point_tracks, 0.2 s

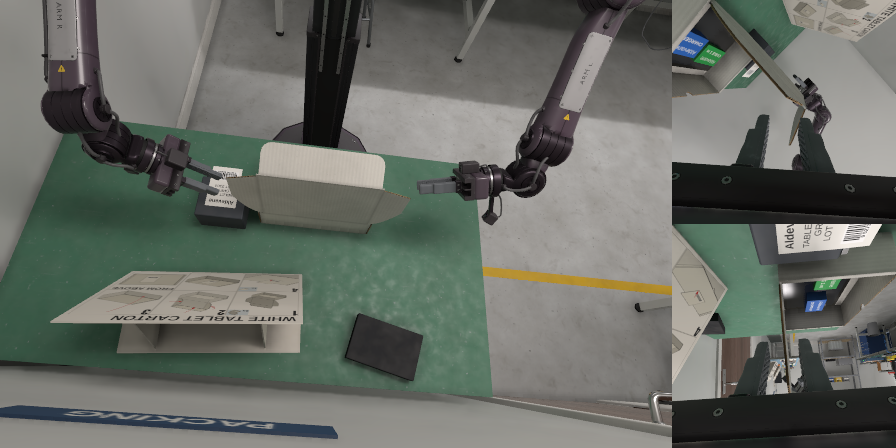R -267 -89 785, 72 30 63, 6 -93 37, 28. L 191 -81 782, -99 8 12, -9 33 -94, 28. Base. Camera 931, 11 -36 -93
0: (156.3, 159.6, 0.710)
1: (210.8, 191.9, 0.776)
2: (214.9, 172.5, 0.794)
10: (479.8, 181.0, 0.768)
11: (424.2, 188.6, 0.760)
12: (421.1, 183.4, 0.805)
base: (0.000, 0.000, 0.000)

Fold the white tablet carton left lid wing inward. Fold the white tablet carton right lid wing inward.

0: (156.2, 159.8, 0.710)
1: (210.8, 192.0, 0.776)
2: (214.9, 172.7, 0.794)
10: (483.0, 184.4, 0.763)
11: (426.2, 199.0, 0.772)
12: (424.4, 187.9, 0.811)
